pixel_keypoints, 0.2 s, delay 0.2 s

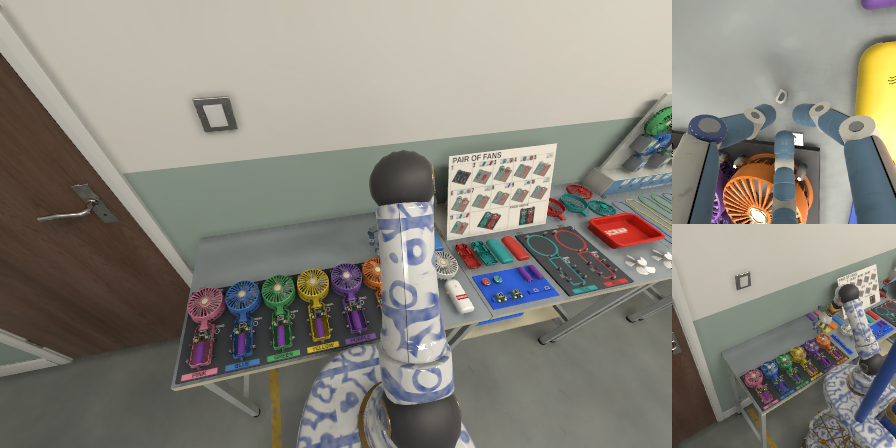R 142 72 883, -35 51 79, 85 53 2, 17, tips 0 -17 147, 15 9 147, -14 9 146. Base. Camera 730, 0 -69 -73

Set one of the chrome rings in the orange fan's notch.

R557503502533525501545535501t500500500i500500500m500499500 B500500500
